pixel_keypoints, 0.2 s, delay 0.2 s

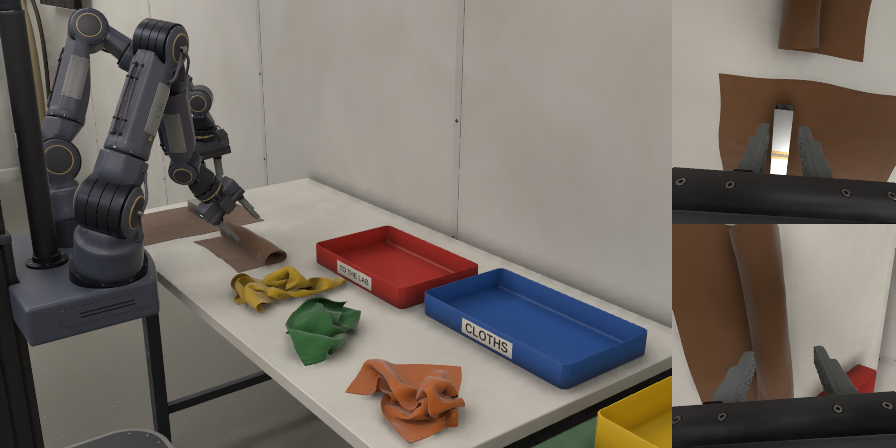R -223 4 1943, 54 61 58, 63 -75 20, 62. L -326 -109 2109, 10 92 38, -83 29 -48, 30. Base. Camera 1504, -2 -94 -33

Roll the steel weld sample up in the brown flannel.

R388439505395512498422485504 L370372500368442499386432501 B500500500
